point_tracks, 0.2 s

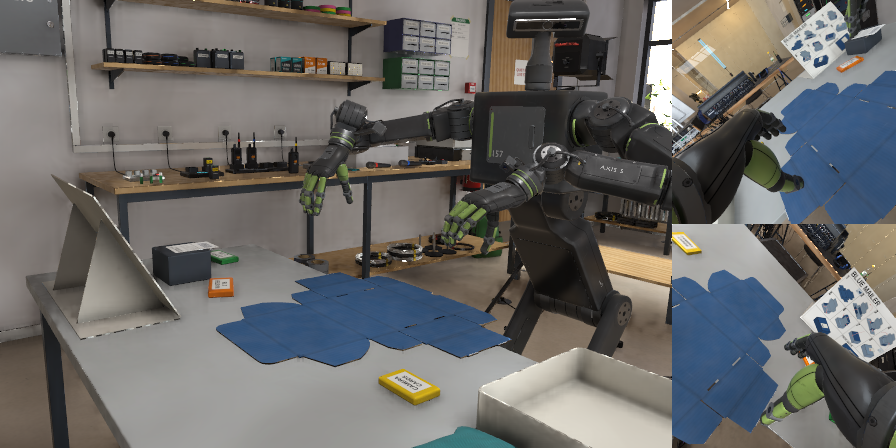R -8 -45 1336, 8 96 27, -69 25 -68, 96, tips 15 -12 123, 21 106 124, 4 106 125, -13 107 122, -28 104 102. L 255 36 1109, -31 93 19, 90 23 36, 76, tips 15 -1 124, 21 -92 125, 4 -93 125, -12 -94 122, -28 -95 106. Base. Camera 1202, 1 -98 -20
0: (327.5, 153.3, 1.303)
1: (348.1, 198.5, 1.375)
2: (314.0, 209.4, 1.296)
3: (0.015, -0.012, 0.123)
4: (0.021, 0.106, 0.124)
5: (0.004, 0.106, 0.125)
6: (-0.013, 0.107, 0.122)
7: (-0.028, 0.104, 0.102)
10: (487.6, 183.6, 1.086)
11: (485.1, 246.6, 1.127)
12: (444.9, 236.0, 1.092)
13: (0.015, -0.001, 0.124)
14: (0.021, -0.092, 0.125)
15: (0.004, -0.093, 0.125)
16: (-0.012, -0.094, 0.122)
17: (-0.028, -0.095, 0.106)
base: (0.000, 0.000, 0.000)

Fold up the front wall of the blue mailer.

0: (333.5, 161.3, 1.292)
1: (350.1, 206.4, 1.370)
2: (322.4, 218.3, 1.278)
5: (0.004, 0.106, 0.126)
10: (492.6, 196.1, 1.113)
11: (478.8, 255.9, 1.147)
12: (448.6, 242.9, 1.125)
13: (0.015, -0.013, 0.124)
14: (0.021, -0.083, 0.125)
15: (0.004, -0.081, 0.125)
16: (-0.012, -0.081, 0.122)
17: (-0.027, -0.082, 0.109)
